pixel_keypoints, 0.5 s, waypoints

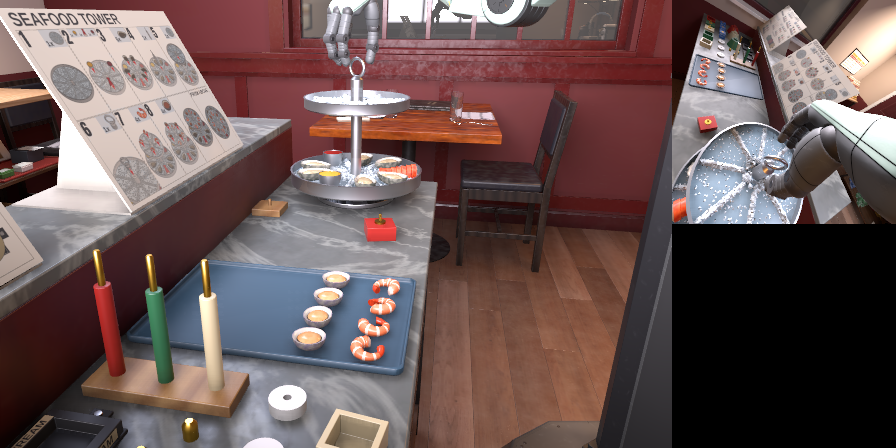R 42 -365 1166, -1 93 36, -76 23 -61, 60, tips 20 12 149, 30 90 150, 8 91 149, -14 49 79. Base. Camera 404, 0 -93 -36

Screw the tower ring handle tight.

R521160504530247500510250508t500513500i501496500m500494501r500500501 B500500500
